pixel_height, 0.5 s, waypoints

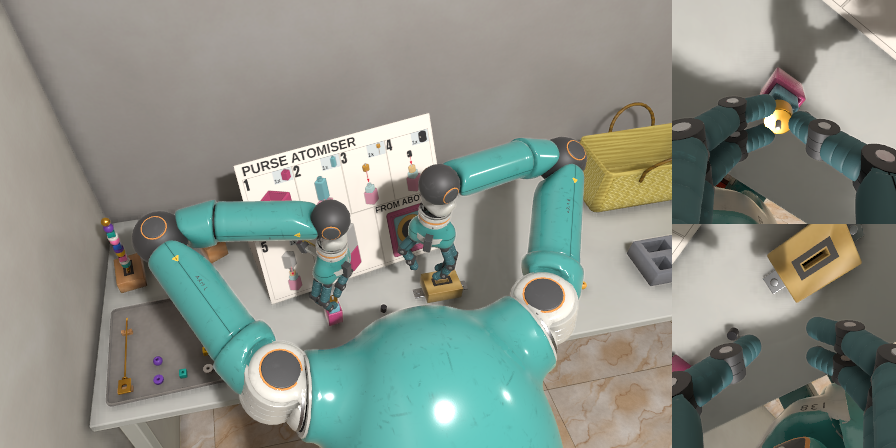R 163 904 709, 0 100 0, 95 0 -32, 31, tips 0 -25 145, 12 23 147, -12 24 147. L -29 953 674, 0 100 0, 62 1 79, 9, tips 0 12 143, 12 -14 145, -12 -14 145. Base. Camera 1034, -2 73 68, 100 3 0

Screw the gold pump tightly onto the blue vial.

R426266130t500500500i500499500m500499500 L333297076499600500491t500477487i500519491m500520491 B500500500
